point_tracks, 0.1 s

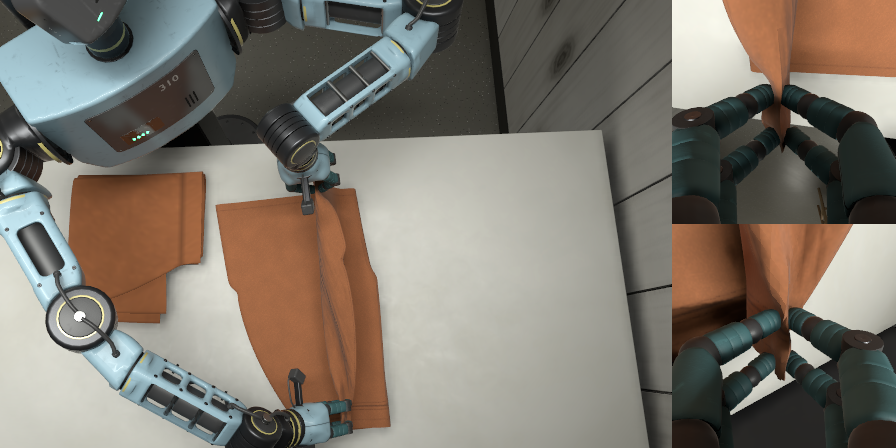R 13 344 1050, 62 10 78, 77 -23 -59, 0, tips 18 -9 129, 19 8 132, -19 4 131, -19 -14 129. L -40 -80 1030, 12 20 97, -99 14 9, 0, tips 18 4 130, 19 -13 130, -19 -9 131, -19 7 131. Base. Camera 1188, 0 -22 -98
0: (297.2, 424.9, 0.957)
1: (337.7, 413.9, 1.056)
2: (346.5, 413.5, 1.044)
3: (0.018, -0.009, 0.129)
4: (0.019, 0.008, 0.132)
5: (-0.019, 0.004, 0.131)
6: (-0.019, -0.014, 0.129)
10: (300.1, 156.8, 0.913)
11: (306.5, 178.6, 1.030)
12: (317.9, 176.8, 1.029)
13: (0.018, 0.004, 0.130)
14: (0.019, -0.013, 0.130)
15: (-0.019, -0.009, 0.131)
16: (-0.019, 0.007, 0.131)
base: (0.000, 0.000, 0.000)

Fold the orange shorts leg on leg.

0: (292.4, 425.8, 0.964)
1: (334.5, 414.8, 1.061)
2: (342.9, 414.5, 1.049)
3: (0.018, 0.013, 0.117)
4: (0.019, -0.028, 0.105)
5: (-0.019, -0.030, 0.104)
6: (-0.019, 0.019, 0.109)
10: (281.5, 162.6, 0.926)
11: (294.7, 182.7, 1.044)
12: (305.5, 180.8, 1.040)
13: (0.018, -0.018, 0.116)
14: (0.019, 0.021, 0.108)
15: (-0.019, 0.025, 0.106)
16: (-0.019, -0.027, 0.105)
